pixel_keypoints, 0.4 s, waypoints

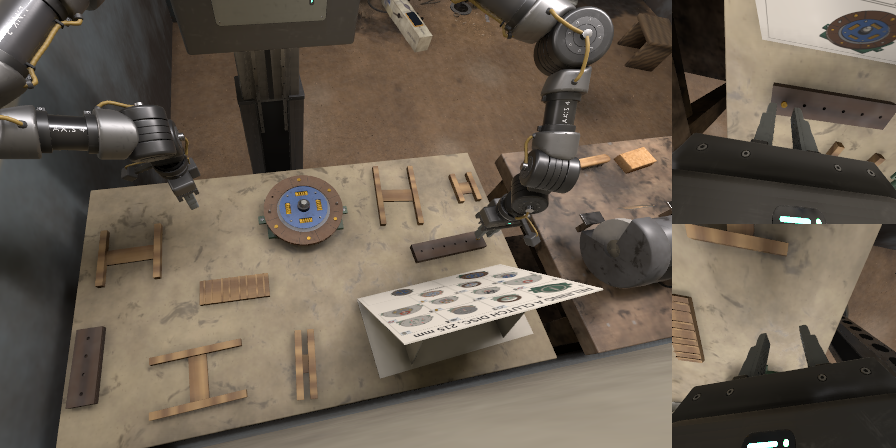R -361 -67 859, -9 45 89, -54 -77 33, 43. L 403 25 948, -9 45 89, -98 13 -17, 22. Base. Camera 878, 9 -45 -89

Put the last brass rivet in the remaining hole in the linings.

R338415500 L664488527634520524648517524 B500500500
